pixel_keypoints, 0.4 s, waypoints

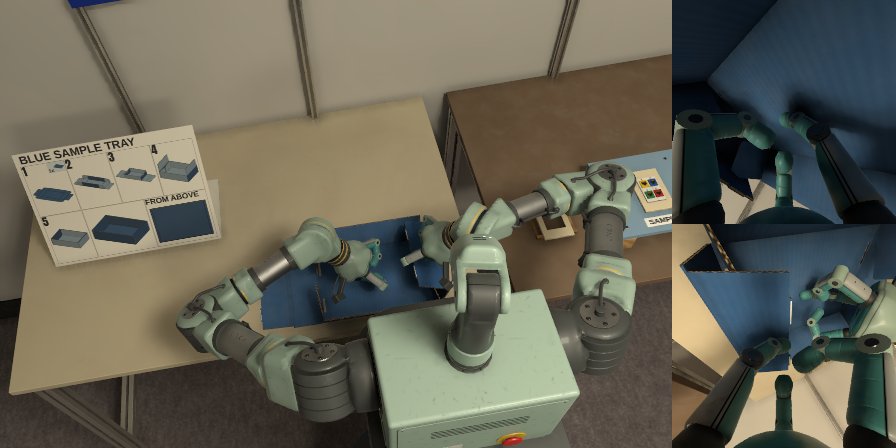R 182 65 1409, -37 25 89, -80 -58 -16, 10, tips 0 1 147, 16 9 108, -17 9 108. L 100 122 1489, 61 37 70, -79 42 46, 11, tips 0 3 148, 16 -9 108, -17 -9 108. Base. Camera 1335, -8 -54 -84

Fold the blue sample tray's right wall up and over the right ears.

R607526501583547501575539501t500500500i500500500m500500500 L510553504532584507548573502t500522507i500500500m500500501 B500500500
